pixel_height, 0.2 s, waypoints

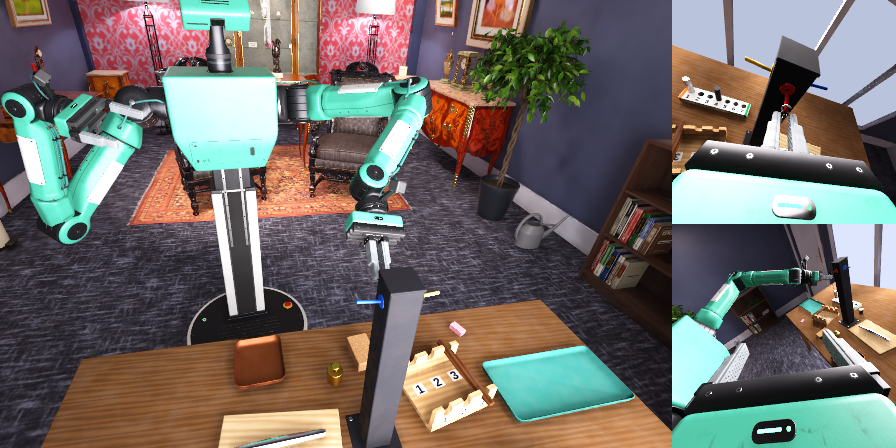R -477 255 820, 97 23 -1, -8 29 -95, 110. L 105 424 533, 9 50 -86, -96 -19 -21, 11. Camera 835, 2 51 86, 100 -5 0

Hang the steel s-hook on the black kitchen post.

R124127581500500500500 L380273411500500501489
